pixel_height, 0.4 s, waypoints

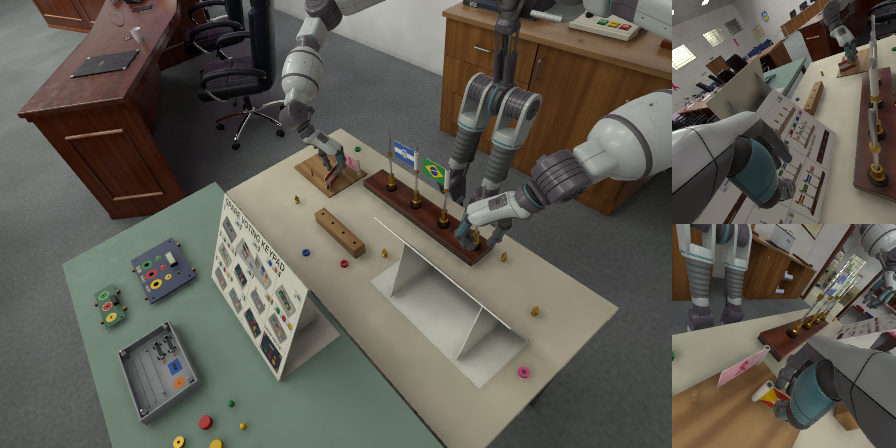R -145 945 1168, 0 100 0, 86 0 -52, 16, tips 21 40 153, 34 77 155, 9 76 154. L 251 778 617, -1 100 0, 99 1 -14, 26, tips 21 -35 153, 34 -81 155, 9 -81 154. Base. Camera 1017, -10 73 68, 99 14 0

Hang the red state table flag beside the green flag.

R333167071500500500498t500501500i500498500m500499500 L480239240t500500500i500500500m500500500 B500500500
